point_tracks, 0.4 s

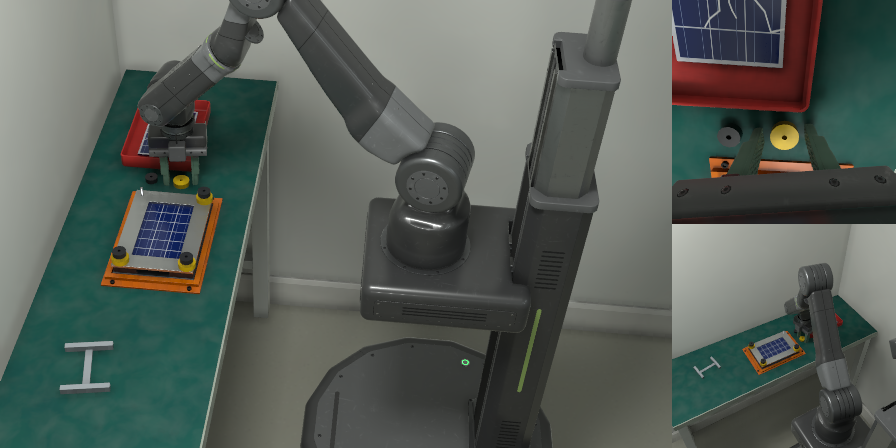R -311 -92 2095, -4 74 67, 100 -2 8, 46. Base. Camera 1376, 4 -74 -68
0: (176.2, 129.1, 2.014)
1: (163.3, 177.2, 2.092)
2: (196.4, 176.7, 2.098)
base: (0.000, 0.000, 0.000)

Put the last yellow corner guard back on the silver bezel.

0: (176.4, 129.9, 2.014)
1: (168.7, 177.9, 2.093)
2: (191.3, 177.5, 2.096)
